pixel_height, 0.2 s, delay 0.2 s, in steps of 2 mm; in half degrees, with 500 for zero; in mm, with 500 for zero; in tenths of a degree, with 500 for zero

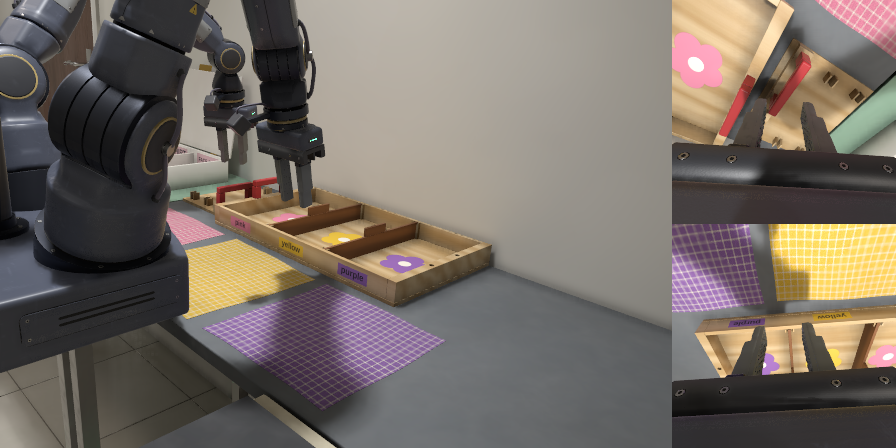R -50 255 902, 14 98 13, -71 0 71, 36. L -215 276 1270, 6 99 12, -94 2 33, 36. Base. Camera 1192, 2 31 95, 100 -6 0

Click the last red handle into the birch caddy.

R276184464501500500500 L206156458498465501500 B500500500
